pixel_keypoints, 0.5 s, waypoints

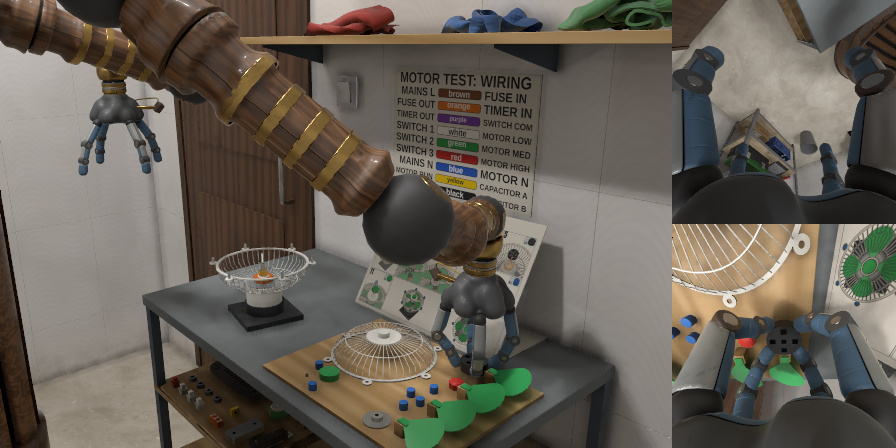R 265 260 1198, 1 96 29, 99 3 -13, 46, tips 0 -32 178, 33 0 178, 0 33 178, -34 0 178. L -568 -163 1661, 1 96 28, 77 17 -62, 195, tips 0 110 179, 110 0 179, 0 -110 179, -110 0 179. Base. Camera 634, -1 -96 -28

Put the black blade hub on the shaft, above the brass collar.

R580501530566587529592589529t500512495i483500493m500482492r517500493 L282339500310414500265401500 B500500500
